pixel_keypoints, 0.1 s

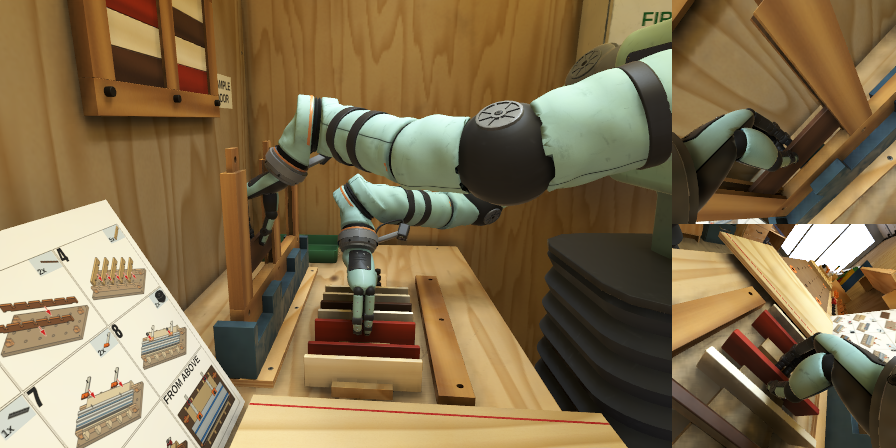R 44 156 657, 1 97 24, -9 24 -97, 15, tips 13 26 104, 18 53 105, 4 53 105. L -123 22 664, -1 96 28, 99 5 -16, 4, tips 13 -33 105, 18 -50 106, 3 -48 105. Base. Camera 353, -1 -97 -24

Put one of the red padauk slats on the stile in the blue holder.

R528537500527640497527654504t500500500i500500500m500500500 L419429509429541509417540508t500491497i500504499m500505498 B500500500
